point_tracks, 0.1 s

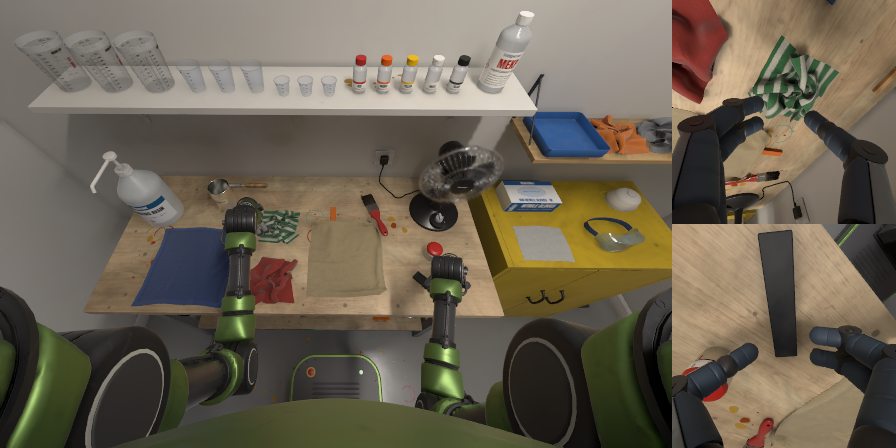R 346 197 901, 0 52 85, -70 61 -38, 46, tips 0 -32 130, 12 31 130, -12 31 131. L -265 -8 922, 7 26 96, -39 -88 27, 40, tips 0 29 145, 12 -28 146, -12 -28 146. Base. Head 0 58. Camera 1836, 0 -53 -85
0: (445.8, 266.0, 0.798)
1: (438.2, 272.6, 0.913)
2: (427.8, 285.4, 0.888)
3: (0.000, -0.032, 0.130)
4: (0.012, 0.031, 0.130)
5: (-0.012, 0.031, 0.131)
10: (248.1, 210.4, 0.806)
11: (258.8, 213.5, 0.930)
12: (264.0, 228.2, 0.914)
13: (0.000, 0.029, 0.145)
14: (0.012, -0.028, 0.146)
15: (-0.012, -0.028, 0.146)
base: (0.000, 0.000, 0.000)
head: (0.001, 1.013)

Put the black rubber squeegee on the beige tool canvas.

0: (446.5, 270.5, 0.810)
1: (439.4, 276.5, 0.925)
2: (428.7, 289.4, 0.900)
3: (0.000, -0.033, 0.130)
5: (-0.012, 0.032, 0.131)
10: (246.6, 210.6, 0.805)
11: (256.3, 213.1, 0.929)
12: (262.4, 227.6, 0.914)
13: (0.000, 0.030, 0.146)
14: (0.012, -0.029, 0.147)
